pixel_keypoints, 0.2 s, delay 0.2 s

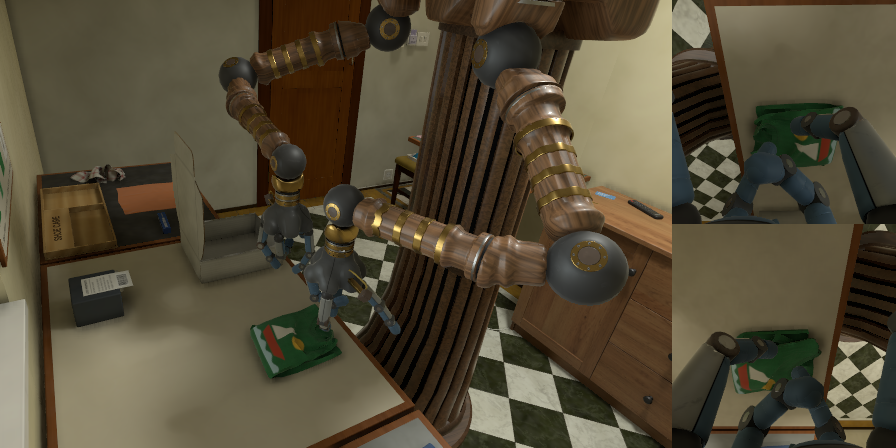R -131 107 1168, -7 89 45, 97 17 -18, 32, tips 0 -24 177, 146 0 157, 0 27 179, 26 0 113. L -14 209 998, -11 86 49, -26 45 -85, 31, tips 0 24 176, 146 0 157, 0 -27 179, 26 0 113. Base. Camera 1568, 9 -88 -47

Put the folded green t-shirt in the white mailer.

R448515503435575498458577507t500500499i499500501m500500500r500500499 L491588513481663512493640513t500501501i500500500m500500500r500500499 B500500500
